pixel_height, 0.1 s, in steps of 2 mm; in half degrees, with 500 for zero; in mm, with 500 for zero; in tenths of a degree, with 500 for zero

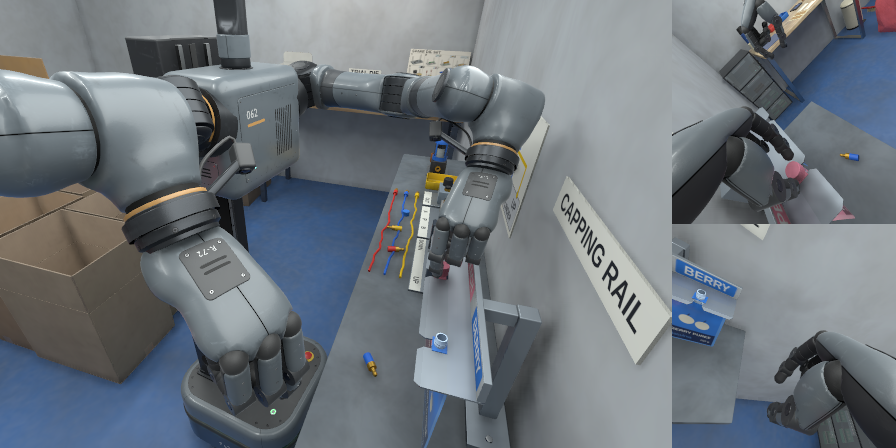R -58 267 189, -1 100 0, 74 1 -67, 13, tips 17 26 123, 25 67 125, 6 44 75, -13 40 67. L 167 292 390, 1 100 1, 48 -1 87, 12, tips 16 -26 123, 25 -65 125, 6 -45 64, -13 -42 56. Base. Camera 1358, 2 51 86, 100 -3 0

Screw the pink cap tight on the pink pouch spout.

R258374546500500500501t500500500i500501500m500500500r500500500 L447259535500463500502t501501500i500499500m500501506r500501505 B500500500
